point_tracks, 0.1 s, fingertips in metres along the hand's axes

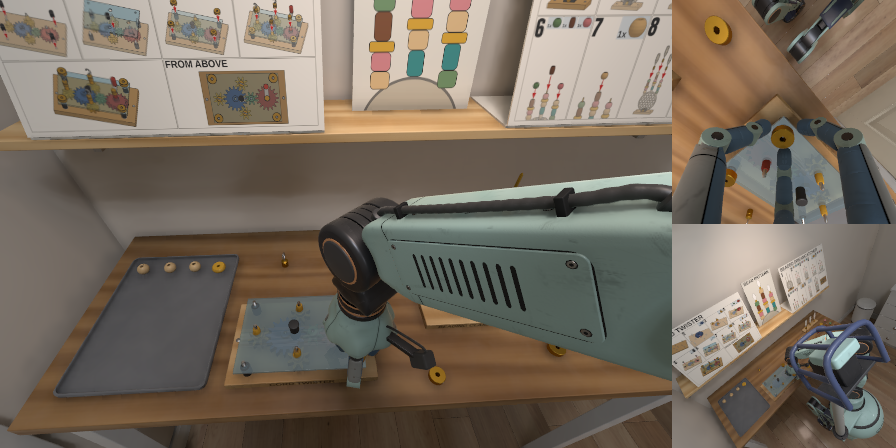R 33 205 456, 1 74 67, -93 24 -26, 34, tips 0 -25 147, 22 13 147, -21 13 146. Base. Head -3 42. Camera 518, 0 -74 -67
0: (359.6, 312.7, 0.375)
1: (371.3, 347.3, 0.463)
2: (339.7, 359.8, 0.448)
3 thumb: (0.000, -0.025, 0.147)
4 index: (0.022, 0.013, 0.147)
5 middle: (-0.021, 0.013, 0.146)
base: (0.000, 0.000, 0.000)
head: (-0.051, 0.733)

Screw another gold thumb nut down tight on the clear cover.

0: (359.8, 313.0, 0.375)
1: (365.6, 340.3, 0.471)
2: (345.2, 367.4, 0.440)
3 thumb: (0.000, -0.026, 0.147)
5 middle: (-0.022, 0.014, 0.146)
